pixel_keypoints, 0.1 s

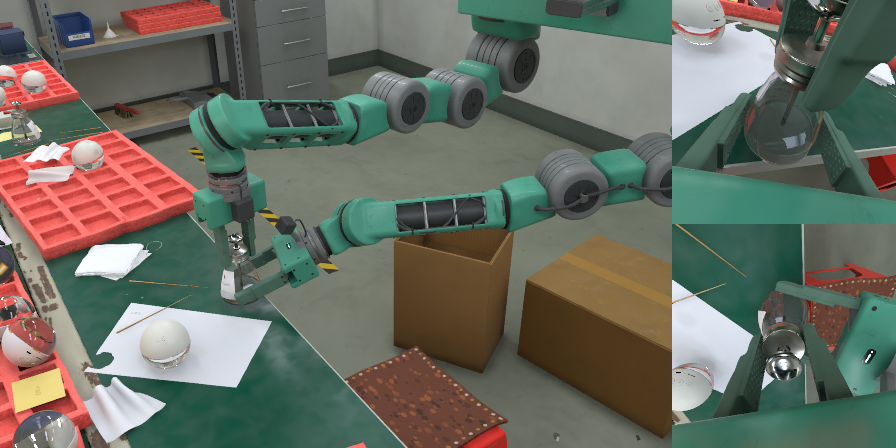R -168 60 1157, 4 87 49, 75 -35 56, 39. L -174 108 1181, -89 46 -3, -27 -47 84, 70. Base. Camera 690, -4 -87 -49

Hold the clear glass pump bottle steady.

R394459499388554511415549489 L461544500398574495403608506 B500500500
